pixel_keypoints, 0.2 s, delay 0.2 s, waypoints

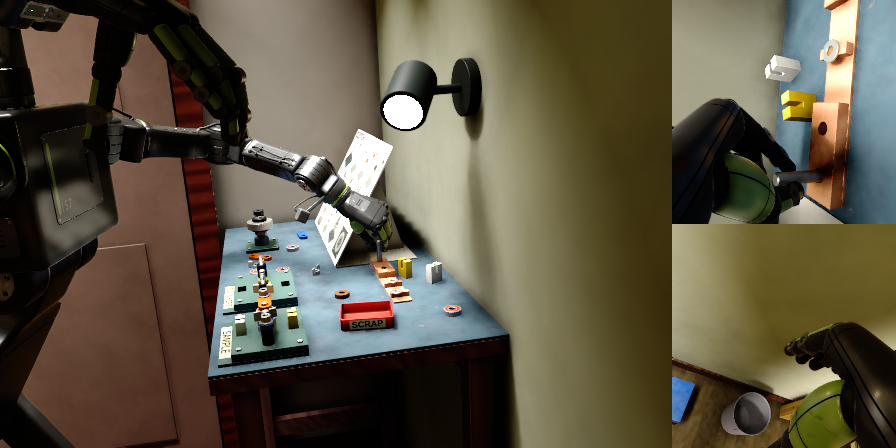R -137 -74 480, 7 96 26, 100 -5 -8, 96, tips 15 -12 123, 21 106 124, 4 106 125, -13 107 122, -28 104 102. L 97 50 1342, 35 70 62, -82 -9 57, 1, tips 15 -35 125, 16 -57 126, 6 -44 67, -9 -41 59, -21 -40 54. Base. Camera 459, -8 -96 -26

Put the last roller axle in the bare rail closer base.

R305132500260369500400354500 L524456495538515493544516496t501491497i501507497m500500499r500500500l500499499 B500500500
